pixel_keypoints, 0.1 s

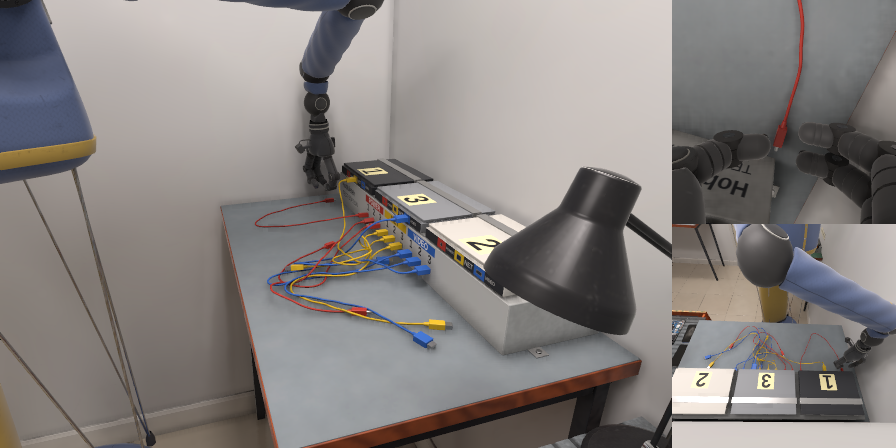R -39 -114 1434, 7 92 40, -54 -30 78, 24, tips 0 -24 158, 15 23 160, -15 23 160. Camera 464, -1 -93 -36

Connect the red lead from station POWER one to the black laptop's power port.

R486399507493456508485450508t500499501i500500500m500500500
